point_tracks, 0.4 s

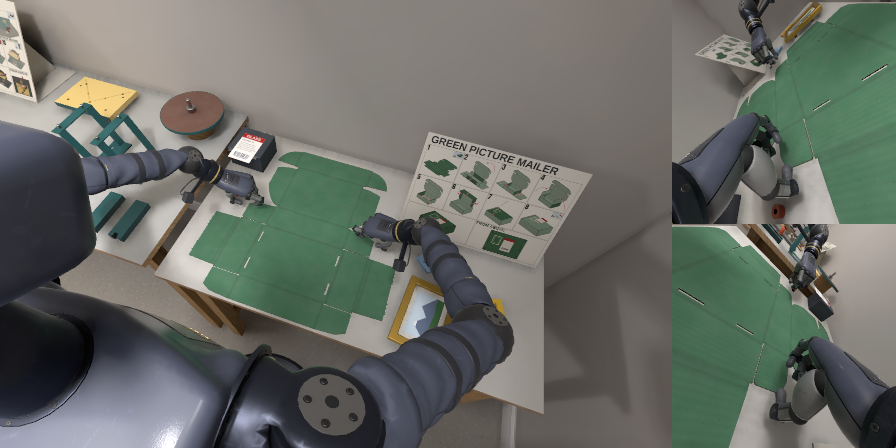R 99 53 982, -12 38 92, -86 -50 9, 21, tips 16 21 106, 17 72 107, 6 44 74, -10 40 66, -21 39 59. L -270 -60 1033, 10 45 88, -98 -8 16, 22, tips 17 -21 106, 17 -73 108, 6 -44 74, -10 -40 66, -21 -39 60. Base. Camera 885, 4 -52 -85
0: (377.9, 225.9, 0.871)
1: (374.4, 244.4, 0.980)
2: (362.2, 237.3, 0.984)
3: (0.016, 0.021, 0.106)
4: (0.017, 0.072, 0.107)
5: (0.006, 0.044, 0.074)
6: (-0.010, 0.040, 0.066)
7: (-0.021, 0.039, 0.059)
10: (234.0, 181.9, 0.927)
11: (242.1, 203.2, 1.036)
12: (254.7, 204.1, 1.030)
13: (0.017, -0.021, 0.106)
14: (0.017, -0.073, 0.108)
15: (0.006, -0.044, 0.074)
16: (-0.010, -0.040, 0.066)
17: (-0.021, -0.039, 0.060)
base: (0.000, 0.000, 0.000)

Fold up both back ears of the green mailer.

0: (377.5, 227.1, 0.876)
1: (374.1, 245.3, 0.985)
2: (362.0, 238.3, 0.989)
3: (0.016, 0.022, 0.106)
4: (0.016, 0.072, 0.107)
5: (0.006, 0.044, 0.075)
6: (-0.010, 0.041, 0.066)
7: (-0.021, 0.039, 0.060)
10: (234.4, 183.6, 0.933)
11: (242.6, 204.3, 1.043)
12: (255.2, 205.2, 1.036)
13: (0.016, -0.021, 0.106)
14: (0.016, -0.073, 0.108)
